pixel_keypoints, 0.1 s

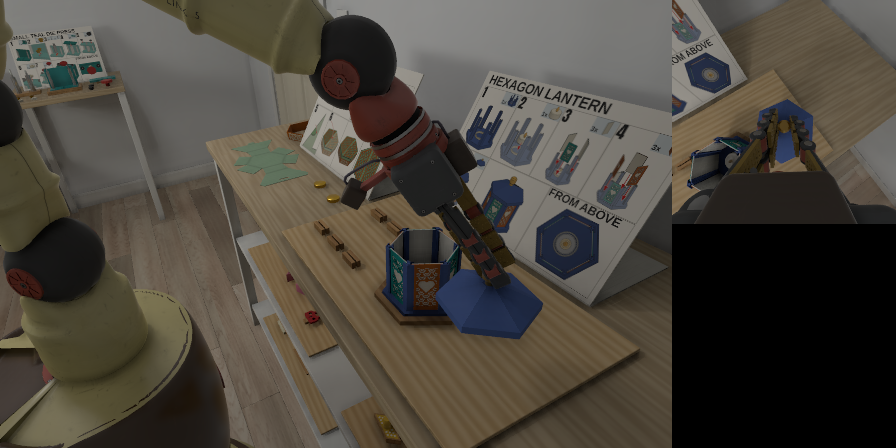R 182 47 508, 60 71 37, -9 52 -85, 18. Camera 496, -8 -85 -52

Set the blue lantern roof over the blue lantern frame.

R576396569625494562631513579
